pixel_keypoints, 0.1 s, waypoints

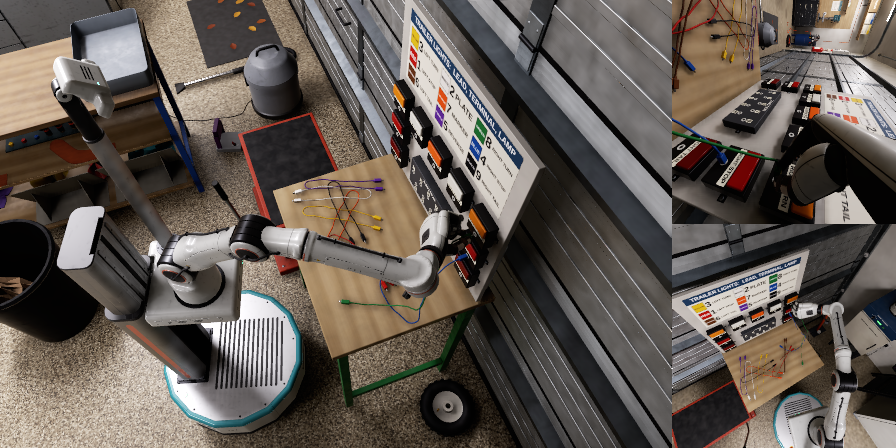R 359 36 1380, 84 2 54, -32 -79 52, 0, tips 18 52 176, 23 81 179, 9 65 89, -14 62 79, -31 60 72. Base. Camera 1564, -5 -53 -85

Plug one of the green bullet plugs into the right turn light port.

R596516500629523499624511502t505515495i502486496m500500500r499500500l500500500 B500501500
